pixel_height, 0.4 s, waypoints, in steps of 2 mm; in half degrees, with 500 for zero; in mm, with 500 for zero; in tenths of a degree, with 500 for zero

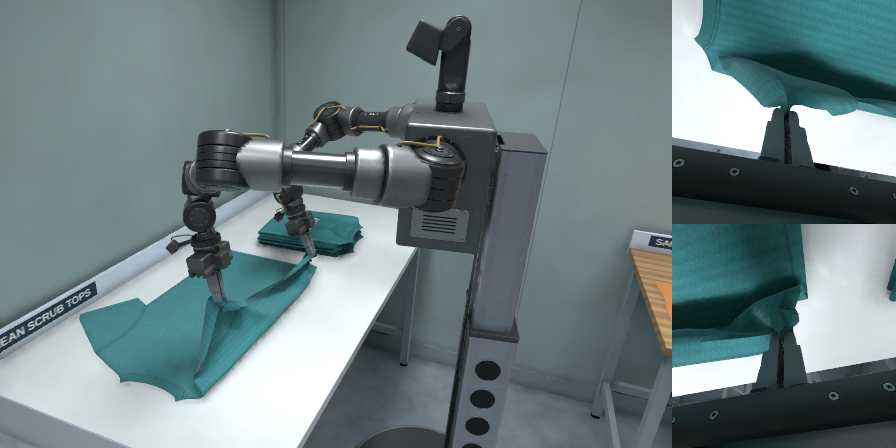R -59 706 1459, 37 92 -15, 37 0 93, 3. L -259 620 1021, 16 99 -6, 36 0 93, 3. Base. Camera 1598, 1 39 92, 100 -3 0

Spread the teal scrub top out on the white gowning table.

R302251439498500493499 L198299475503500511501
